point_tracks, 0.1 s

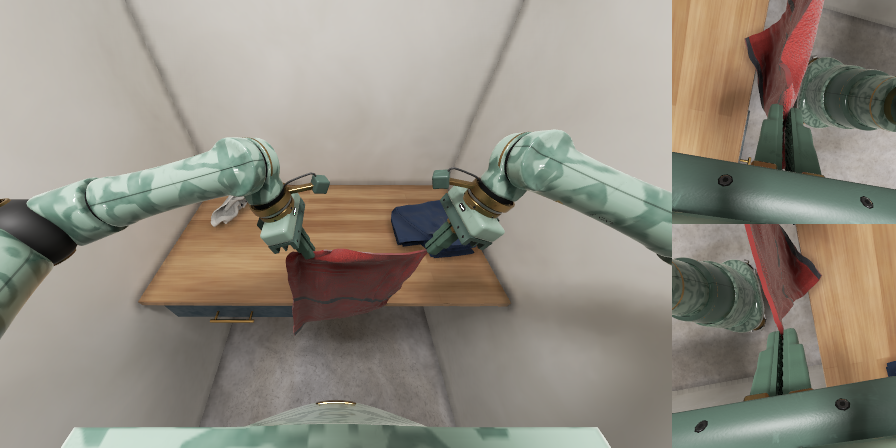R 199 46 456, -35 65 68, 0 -72 69, 2. L -57 55 461, 34 66 67, 0 71 -70, 5. Base. Head 0 46. Camera 1560, 0 -70 -72
0: (478.6, 204.2, 0.375)
1: (434.3, 250.1, 0.449)
2: (431.0, 241.5, 0.464)
10: (277.2, 208.6, 0.380)
11: (306.8, 254.5, 0.452)
12: (307.9, 244.8, 0.469)
base: (0.000, 0.000, 0.000)
head: (0.000, 0.799)

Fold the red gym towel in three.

0: (473.7, 219.6, 0.387)
1: (431.2, 261.6, 0.461)
2: (428.4, 253.7, 0.475)
10: (278.8, 225.6, 0.395)
11: (307.2, 267.3, 0.466)
12: (308.2, 258.2, 0.482)
